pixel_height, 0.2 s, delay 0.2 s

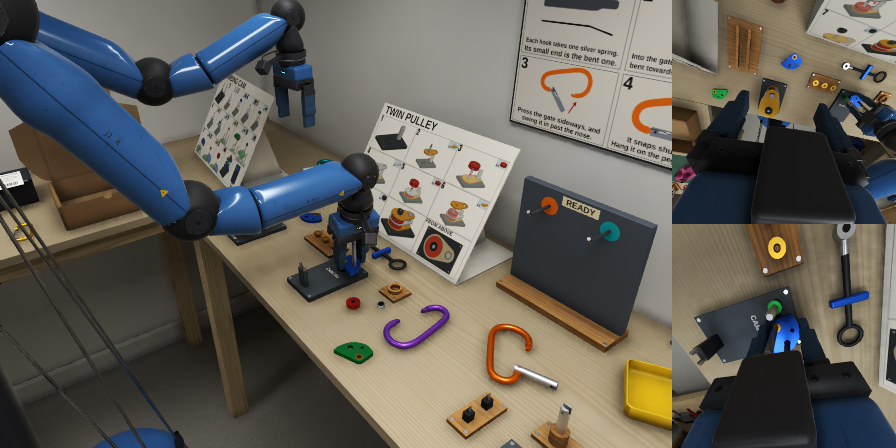R 5 615 930, -10 98 19, 89 0 46, 41. L -110 381 1196, 0 100 0, 63 0 -78, 94. Base. Camera 652, -2 49 87, 100 4 0

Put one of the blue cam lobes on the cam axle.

R349258037500500500510 L295115271
